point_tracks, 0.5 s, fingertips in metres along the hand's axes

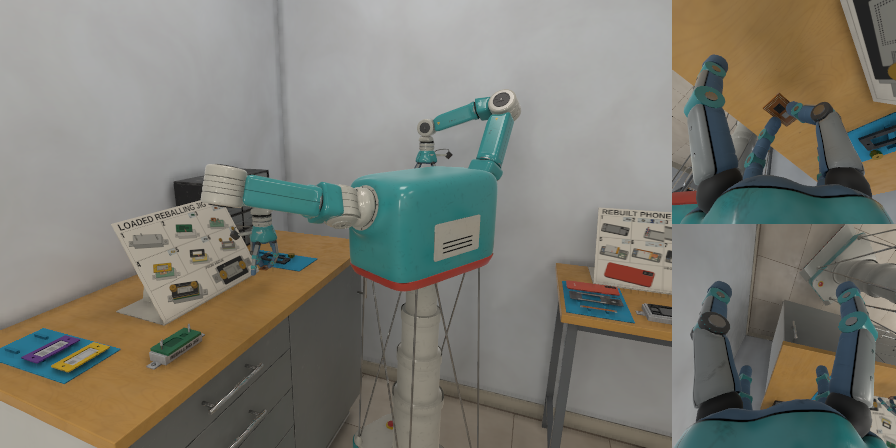R 363 -172 1673, 2 97 26, -82 16 -55, 126, tips 0 -73 123, 72 0 123, 0 72 123, -72 0 123. L -220 124 1287, 2 97 26, -95 -6 30, 13, tips 0 13 123, 75 0 121, 0 -14 124, -75 0 122. Base. Camera 536, -2 -97 -26
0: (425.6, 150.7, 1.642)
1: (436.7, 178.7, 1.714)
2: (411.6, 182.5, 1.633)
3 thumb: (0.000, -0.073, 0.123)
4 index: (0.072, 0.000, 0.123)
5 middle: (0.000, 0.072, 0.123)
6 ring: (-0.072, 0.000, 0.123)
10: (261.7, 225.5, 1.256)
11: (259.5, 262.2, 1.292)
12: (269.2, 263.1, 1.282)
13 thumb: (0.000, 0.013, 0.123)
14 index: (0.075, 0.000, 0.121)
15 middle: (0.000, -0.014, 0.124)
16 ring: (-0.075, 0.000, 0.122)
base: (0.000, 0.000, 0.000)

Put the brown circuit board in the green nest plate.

0: (425.6, 150.7, 1.643)
1: (436.7, 178.7, 1.714)
2: (411.6, 182.6, 1.633)
10: (231.8, 237.8, 1.123)
11: (232.4, 278.5, 1.157)
12: (238.3, 279.4, 1.150)
13 thumb: (0.000, 0.002, 0.118)
14 index: (0.075, 0.000, 0.122)
15 middle: (0.000, 0.003, 0.115)
